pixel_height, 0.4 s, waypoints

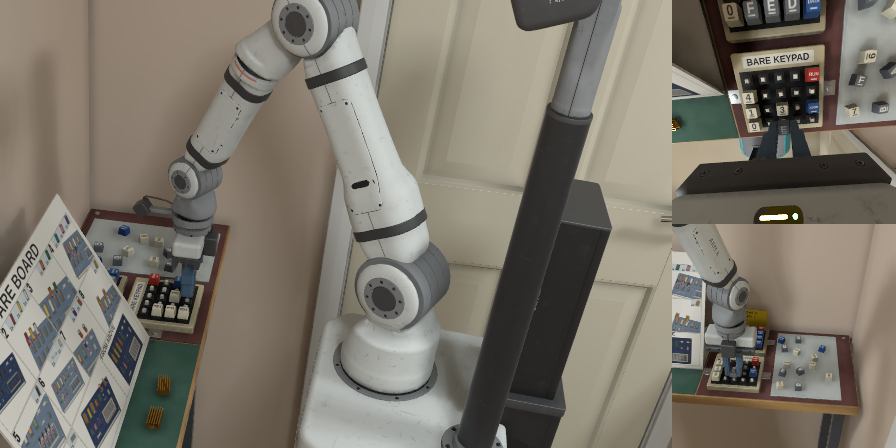R -139 925 1301, 0 100 0, 2 0 100, 17. Base. Camera 977, 7 51 86, 99 -13 0

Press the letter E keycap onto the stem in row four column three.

R187292035500500500483 B500500500
